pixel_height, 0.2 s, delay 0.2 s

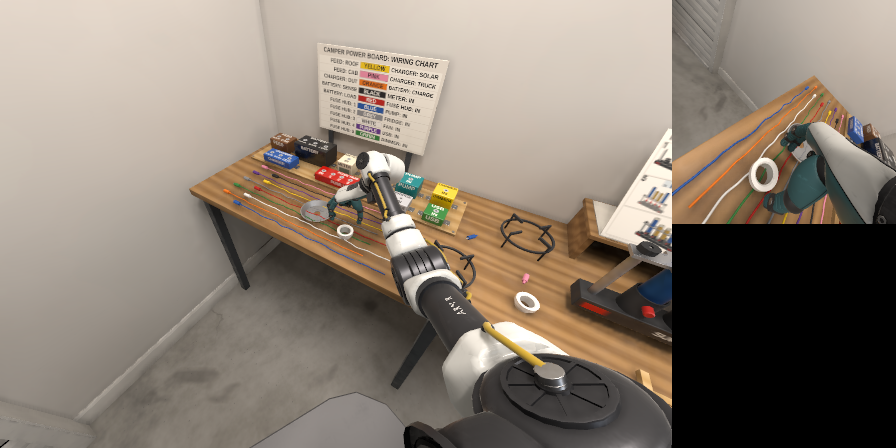R 41 564 611, 0 100 0, -96 0 29, 72, tips 15 4 125, 24 91 125, 6 90 125, -10 40 66, -21 39 60. Base. Head -28 42. Camera 649, 1 70 72, 100 -2 0

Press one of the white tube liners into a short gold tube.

R344229029500500500501t500499500i500500500m500500500r500500500l500500500 B500500500
